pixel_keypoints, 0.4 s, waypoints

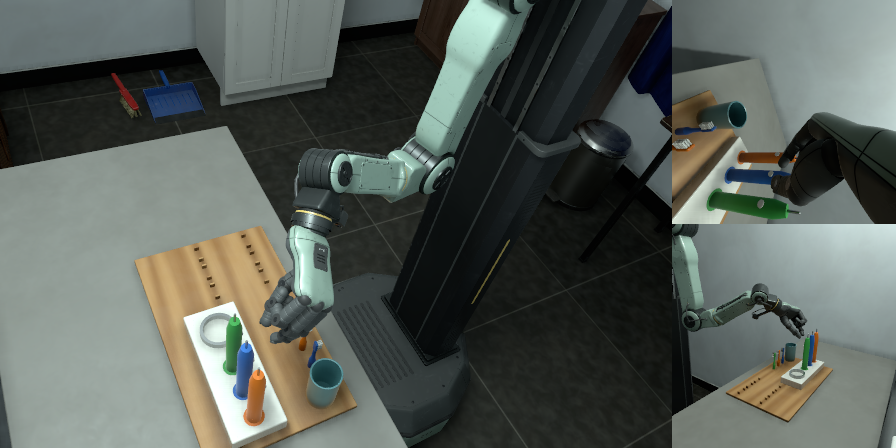R -99 164 923, -66 71 26, 46 65 -60, 5, tips 20 39 148, 21 73 149, 8 52 89, -13 48 79. Camera 1836, 15 -66 -74

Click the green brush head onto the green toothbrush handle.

R498529615464598628470614624t499498501i499503501m500500500r500500501
